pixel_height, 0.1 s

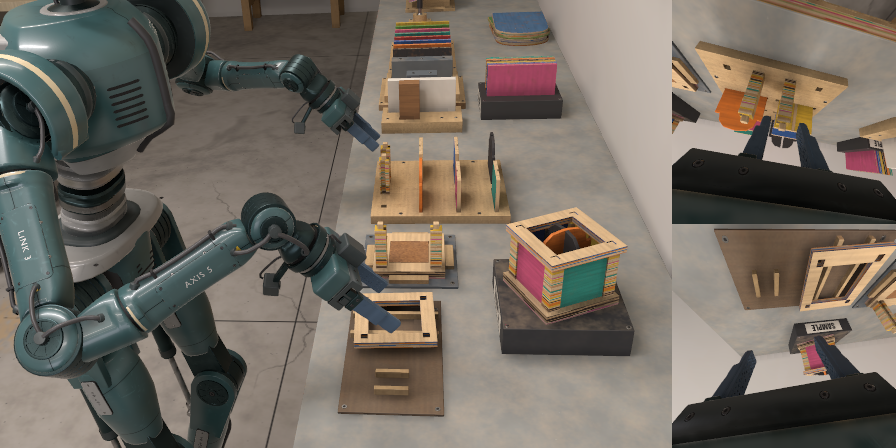R 26 628 838, 68 73 9, -13 0 99, 82. L 36 662 1452, 69 72 -7, 10 0 100, 36. Base. Camera 758, -3 51 86, 100 6 0

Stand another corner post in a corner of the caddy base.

R382301131 L373140094500500500500
